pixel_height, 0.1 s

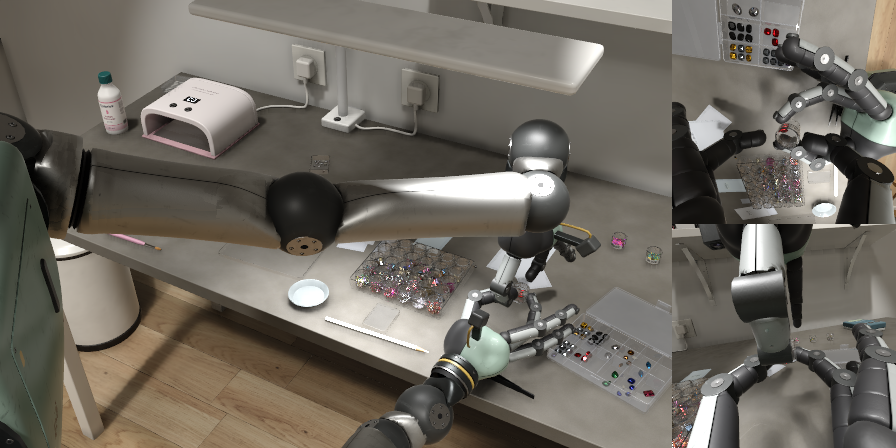R 229 776 836, 64 -18 75, 76 5 -64, 15, tips 0 -17 144, 23 79 145, 0 16 146, -23 79 145. L 232 764 839, 0 100 0, -67 0 -75, 34, tips 0 27 128, 23 -100 132, 0 -25 130, -23 -99 132. Camera 860, -3 60 80, 100 4 0

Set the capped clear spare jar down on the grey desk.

R517296084500500500485t500504498i500499500m500490497r500499500 L520288096500500500501t500500500i500498497m500500500r500497497
